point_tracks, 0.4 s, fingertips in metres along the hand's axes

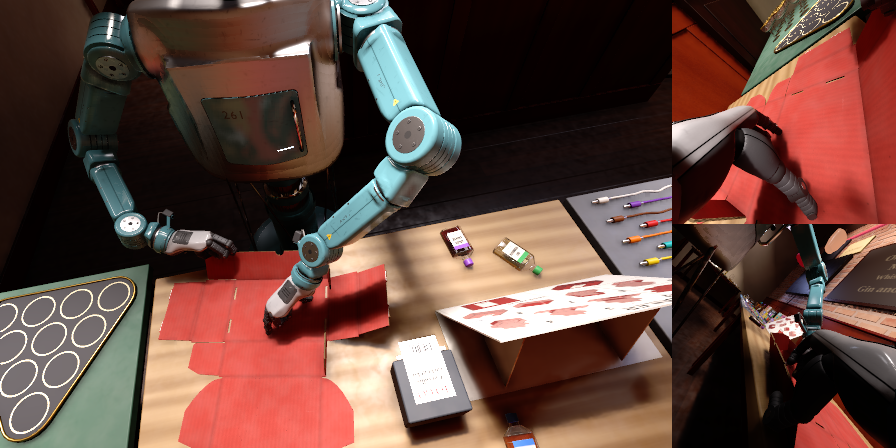R -269 84 897, 61 53 59, 77 -23 -59, 30, tips 16 16 107, 16 78 107, 6 44 75. L -111 212 833, 4 59 81, 75 -55 37, 74, tips 15 16 120, 15 -103 124, 6 -44 74. Base. Camera 808, -6 -57 -82
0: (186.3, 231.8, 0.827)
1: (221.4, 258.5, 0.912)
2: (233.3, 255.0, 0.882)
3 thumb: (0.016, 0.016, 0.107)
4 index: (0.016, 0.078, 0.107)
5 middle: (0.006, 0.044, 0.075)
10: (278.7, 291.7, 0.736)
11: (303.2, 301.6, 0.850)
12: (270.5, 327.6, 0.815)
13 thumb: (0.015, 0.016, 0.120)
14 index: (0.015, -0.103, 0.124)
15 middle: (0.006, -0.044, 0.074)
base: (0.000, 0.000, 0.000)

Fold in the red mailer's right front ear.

0: (186.2, 232.5, 0.826)
1: (221.3, 259.0, 0.912)
2: (233.2, 255.5, 0.882)
3 thumb: (0.015, 0.016, 0.107)
10: (279.9, 295.0, 0.749)
11: (302.8, 304.6, 0.861)
12: (275.9, 326.9, 0.834)
13 thumb: (0.015, 0.017, 0.120)
14 index: (0.017, -0.091, 0.127)
15 middle: (0.006, -0.044, 0.073)
